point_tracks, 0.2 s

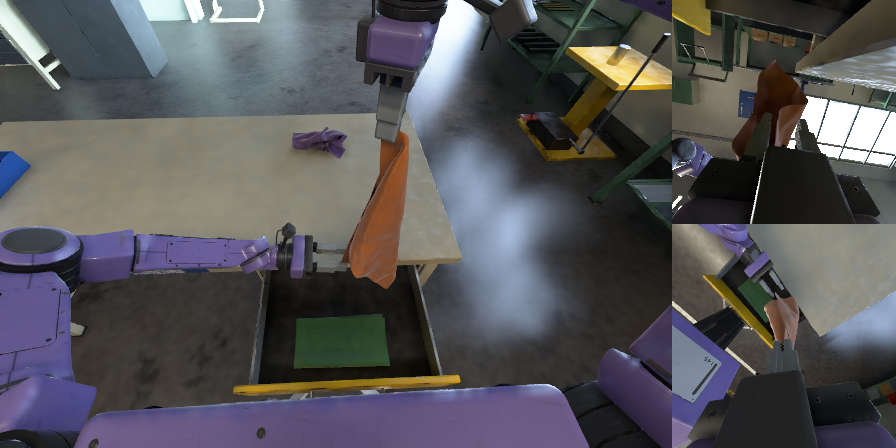R 68 -126 338, 0 58 81, 41 -74 53, 2. L 14 85 636, 99 6 15, -4 -81 58, 36. Base. Head -3 54. Camera 1475, 0 -58 -81
0: (408.2, 13.5, 0.240)
1: (384.5, 131.9, 0.332)
2: (389.5, 122.7, 0.344)
10: (291.5, 255.2, 0.618)
11: (339.9, 247.6, 0.653)
12: (341.1, 267.7, 0.620)
base: (0.000, 0.000, 0.000)
head: (-0.053, 0.949)

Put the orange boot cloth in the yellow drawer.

0: (408.0, 13.4, 0.240)
1: (384.6, 131.4, 0.332)
2: (389.1, 123.1, 0.343)
10: (294.5, 255.7, 0.619)
11: (342.6, 247.8, 0.654)
12: (344.0, 268.1, 0.621)
